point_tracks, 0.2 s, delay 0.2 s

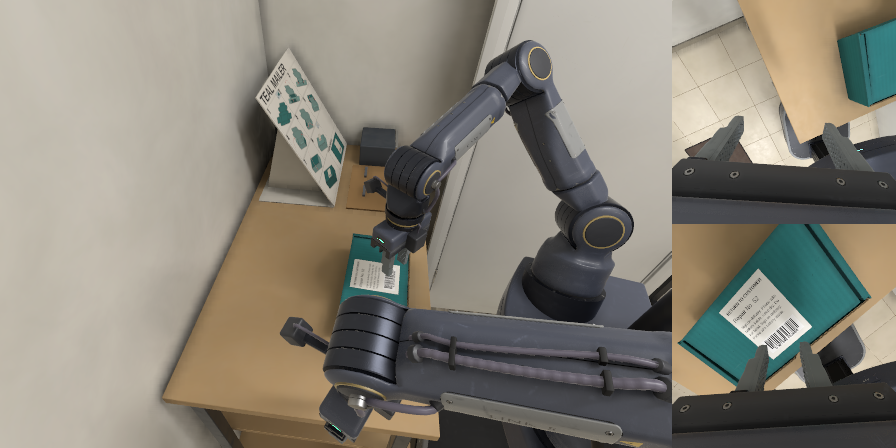R 119 79 719, -1 72 70, 75 -46 48, 35. L 33 236 485, 2 59 81, 56 -67 48, 90. Base. Camera 680, 0 -72 -70
0: (402.3, 218.9, 0.636)
1: (384.6, 269.3, 0.706)
2: (403.0, 255.3, 0.732)
10: (363.5, 375.1, 0.388)
11: (380.1, 361.8, 0.511)
12: (336.8, 435.7, 0.459)
base: (0.000, 0.000, 0.000)

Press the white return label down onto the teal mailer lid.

0: (399.5, 229.1, 0.653)
1: (388.8, 280.1, 0.718)
2: (394.7, 259.9, 0.756)
10: (363.6, 375.1, 0.388)
11: (380.2, 361.8, 0.511)
12: (336.8, 435.7, 0.459)
